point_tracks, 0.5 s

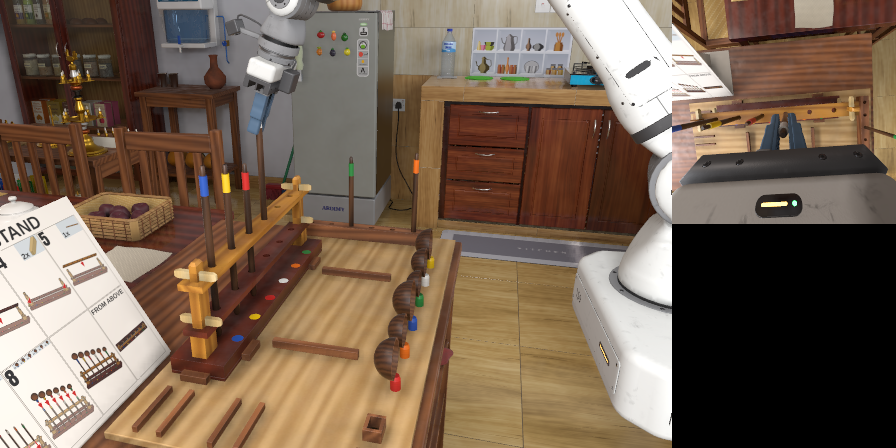R -140 -175 1005, -32 85 43, 27 -35 90, 11. Base. Camera 542, -1 -93 -36
0: (274.0, 58.5, 0.954)
1: (252.2, 126.1, 0.991)
2: (259.1, 122.7, 1.019)
base: (0.000, 0.000, 0.000)

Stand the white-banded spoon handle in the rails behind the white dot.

0: (275.9, 109.1, 0.985)
1: (255.9, 172.0, 1.027)
2: (260.2, 169.1, 1.045)
